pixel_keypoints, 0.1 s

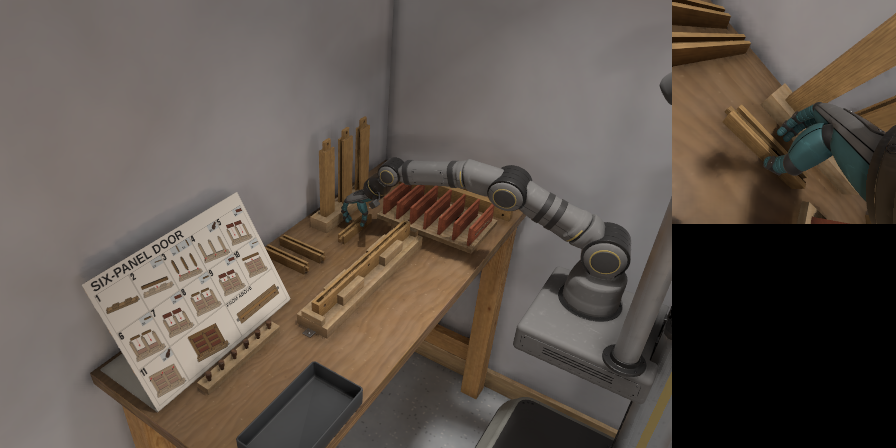R 55 -9 1686, 0 83 56, -84 -30 45, 35, tips 12 16 105, 18 62 105, 4 63 106. Base. Camera 979, 0 -83 -56

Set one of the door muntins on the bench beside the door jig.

R519446504525502505511495503t500500500i500500500m500500500 B500500500
